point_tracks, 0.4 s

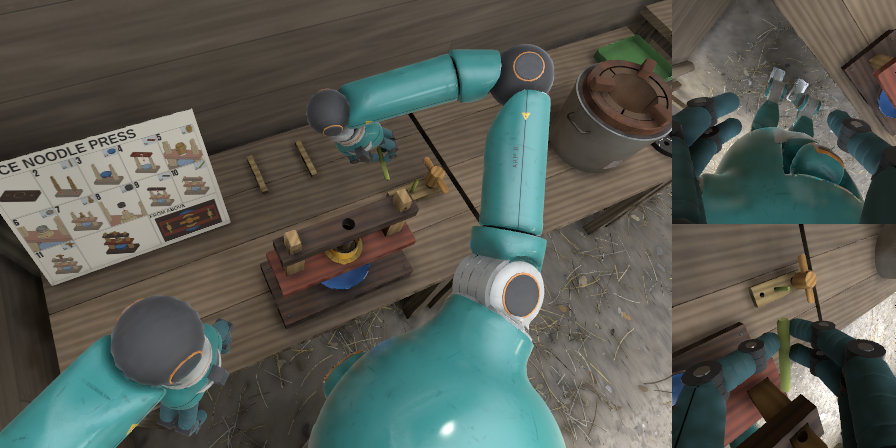R 91 -143 920, 44 15 89, 87 -32 -37, 5, tips 0 -11 145, 12 11 147, -12 11 147. L -167 201 576, -9 45 89, 34 -82 45, 71, tips 0 45 146, 12 -43 147, -12 -43 147. Base. Camera 1020, 9 -44 -89
0: (355.7, 134.9, 0.814)
1: (373.2, 156.2, 0.925)
2: (384.2, 151.5, 0.916)
3: (0.000, -0.011, 0.145)
4: (0.012, 0.011, 0.147)
5: (-0.012, 0.011, 0.147)
10: (187.1, 362.0, 0.469)
11: (222.3, 344.8, 0.596)
12: (189.1, 413.5, 0.555)
13: (0.000, 0.045, 0.146)
14: (0.012, -0.043, 0.147)
15: (-0.012, -0.043, 0.147)
base: (0.000, 0.000, 0.000)

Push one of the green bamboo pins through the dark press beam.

0: (361.0, 143.1, 0.785)
1: (376.4, 168.9, 0.895)
2: (384.7, 163.3, 0.891)
3: (0.000, -0.003, 0.141)
4: (0.012, 0.005, 0.145)
5: (-0.012, 0.004, 0.144)
10: (187.0, 361.8, 0.469)
11: (222.2, 344.5, 0.596)
12: (189.0, 413.4, 0.555)
